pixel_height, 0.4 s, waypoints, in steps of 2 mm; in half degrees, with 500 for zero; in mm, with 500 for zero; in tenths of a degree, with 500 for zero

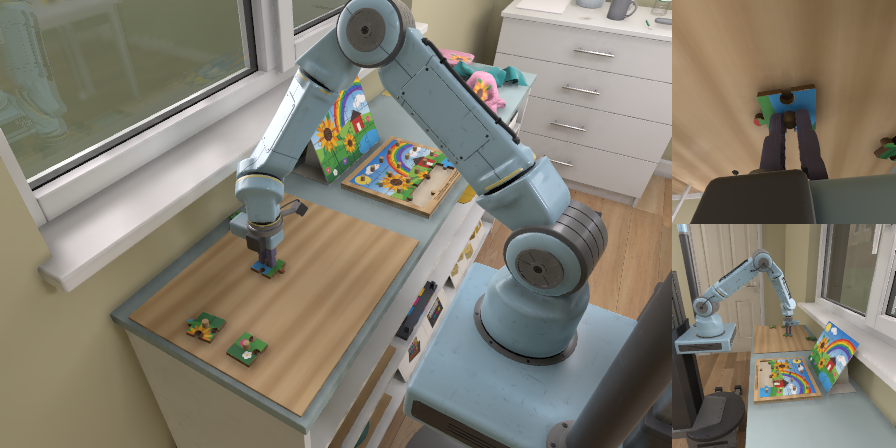R -135 674 705, 0 100 0, -86 0 50, 11. Base. Camera 1504, 0 63 77, 100 0 0

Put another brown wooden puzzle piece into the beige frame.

R268257418500500500495 B500500500
